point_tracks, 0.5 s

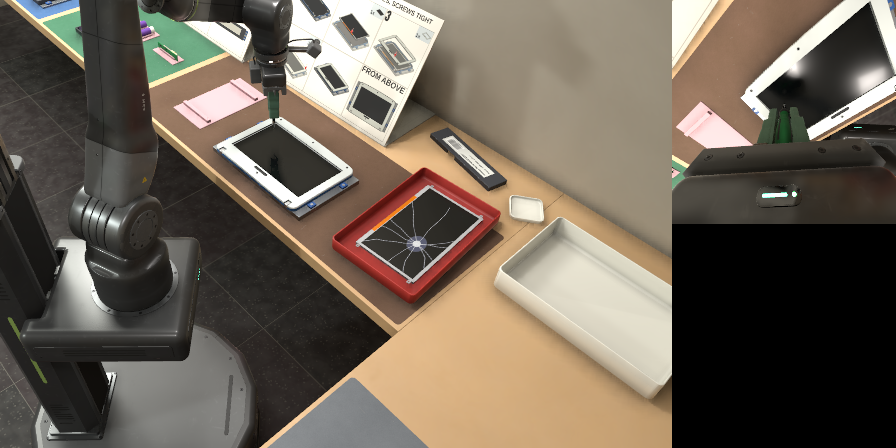R -135 -248 1335, -4 68 73, 17 72 -67, 17. Base. Camera 900, 5 -69 -72
0: (270.6, 59.3, 1.248)
1: (271.6, 103.0, 1.347)
2: (273.4, 113.2, 1.323)
base: (0.000, 0.000, 0.000)

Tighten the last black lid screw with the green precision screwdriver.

0: (265.2, 68.4, 1.222)
1: (262.9, 116.3, 1.311)
2: (271.8, 118.3, 1.308)
